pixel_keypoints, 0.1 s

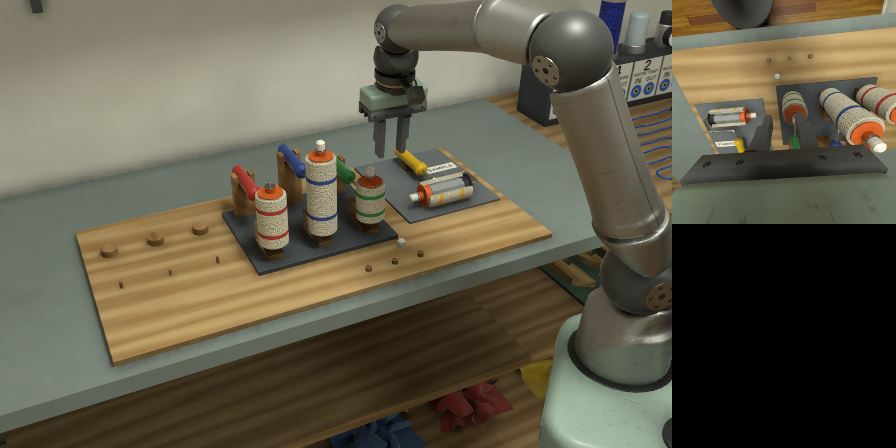R 98 -138 1347, -1 81 59, -91 23 -34, 32. Base. Camera 825, -1 -84 -54

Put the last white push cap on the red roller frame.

R567325503573408506548416507 B500500500
